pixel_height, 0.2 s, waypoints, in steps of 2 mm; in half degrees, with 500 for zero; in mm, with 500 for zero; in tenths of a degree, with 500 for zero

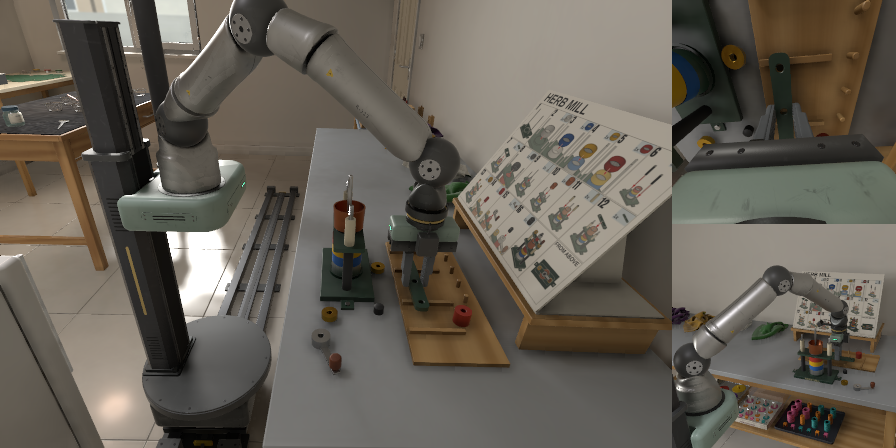R 159 401 548, 0 100 1, 100 0 1, 24. Base. Camera 1240, 1 47 88, 100 -3 0

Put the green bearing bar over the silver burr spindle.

R412238460500501500491 B500500500
